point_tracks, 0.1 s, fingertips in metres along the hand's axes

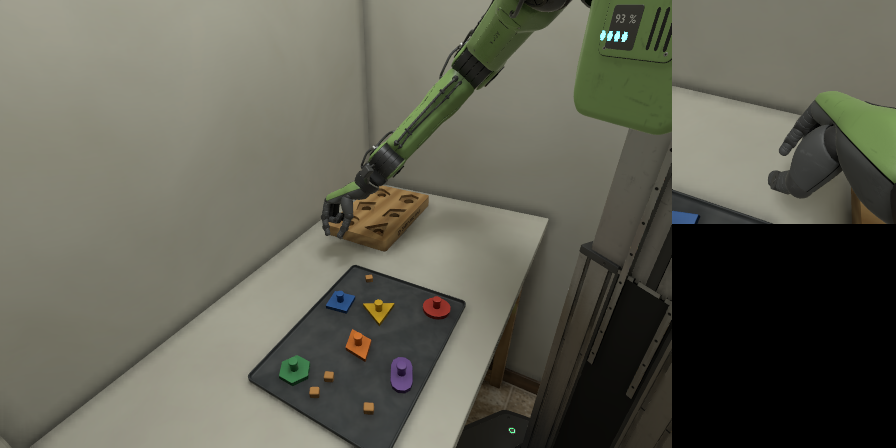R -5 20 976, -17 98 10, -81 -19 55, 12, tips 15 28 124, 15 66 126, 7 44 74, -10 40 66. Base. Camera 632, -9 -85 -52
0: (341.1, 184.3, 0.964)
1: (338.2, 232.3, 0.967)
2: (328.2, 229.7, 0.984)
3 thumb: (0.015, 0.028, 0.124)
4 index: (0.015, 0.066, 0.126)
5 middle: (0.007, 0.044, 0.074)
6 ring: (-0.010, 0.040, 0.066)
base: (0.000, 0.000, 0.000)

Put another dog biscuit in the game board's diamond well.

0: (341.2, 184.1, 0.965)
1: (338.5, 232.1, 0.968)
2: (328.4, 229.5, 0.985)
3 thumb: (0.015, 0.029, 0.124)
5 middle: (0.007, 0.044, 0.075)
6 ring: (-0.010, 0.040, 0.065)
base: (0.000, 0.000, 0.052)
